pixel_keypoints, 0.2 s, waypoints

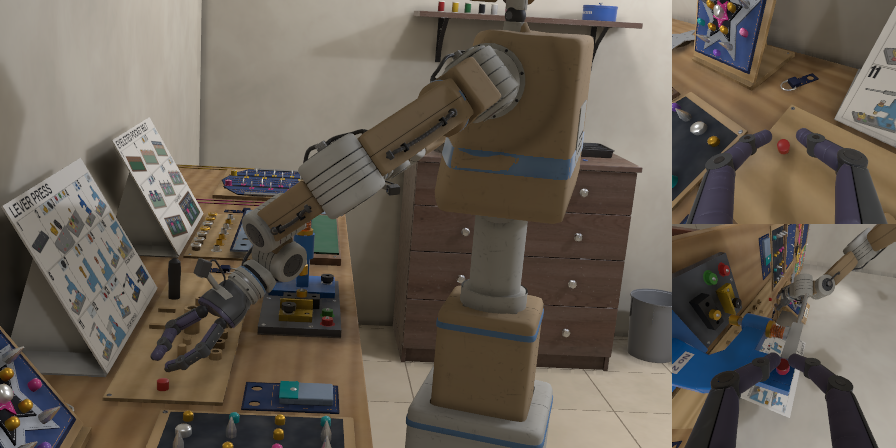R -14 -50 1664, -56 37 -74, 7 -87 -49, 8, tips 0 -12 146, 0 13 146. L -252 200 1265, -69 64 -34, -60 -23 77, 27, tips 0 22 146, 0 -21 147. Base. Camera 562, 5 -97 -24

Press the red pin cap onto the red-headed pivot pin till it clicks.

R525430500492468499493454501t500504500i500496500 L390618501323688501339707499t500500500i500499500 B500500500
